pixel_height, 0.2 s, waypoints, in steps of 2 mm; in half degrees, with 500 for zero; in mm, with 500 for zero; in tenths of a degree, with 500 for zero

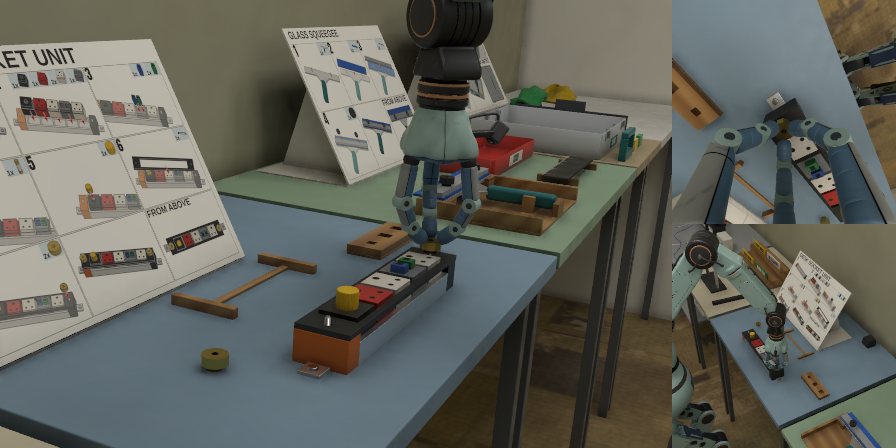R 131 277 1004, 1 100 0, 2 0 -100, 15, tips 0 -15 147, 13 6 146, -14 8 146. Base. Camera 1145, 2 26 96, 100 -6 0

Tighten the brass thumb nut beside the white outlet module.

R430234432501559501501t500500500i500502502m501501500
